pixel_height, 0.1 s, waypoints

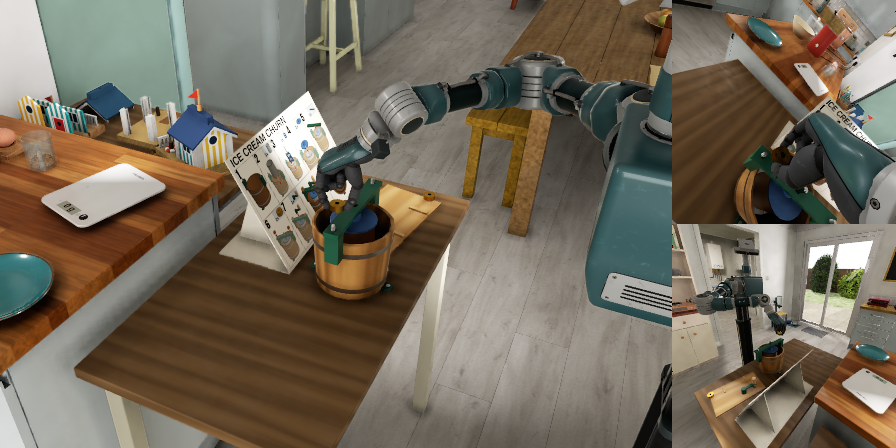R 14 653 1022, 0 100 -1, -98 0 21, 13, tips 15 28 124, 15 67 126, 6 45 63, -10 42 56, -22 41 51. Base. Camera 890, 1 56 83, 100 -2 0

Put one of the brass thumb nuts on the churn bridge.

R333210227500498500487t501514496i502487496m500499500r500499501l501500500 B500500500
